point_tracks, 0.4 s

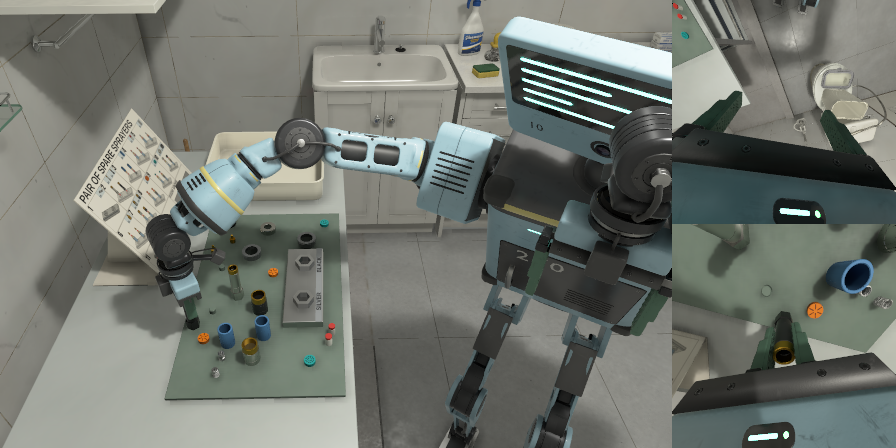R -320 185 1101, 1 76 65, 52 55 -65, 22. L 298 94 606, 0 77 64, 85 33 -40, 110. Base. Camera 912, 0 -77 -64
0: (176.8, 268.9, 1.023)
1: (185.3, 301.2, 1.115)
2: (191.7, 314.0, 1.087)
10: (618.7, 225.2, 0.529)
11: (642.5, 323.9, 0.580)
12: (528.5, 281.1, 0.632)
base: (0.000, 0.000, 0.000)

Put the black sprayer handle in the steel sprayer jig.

0: (175.0, 259.8, 1.008)
1: (184.4, 295.0, 1.096)
2: (189.3, 304.2, 1.076)
10: (618.4, 225.2, 0.529)
11: (642.2, 323.9, 0.580)
12: (528.3, 281.1, 0.632)
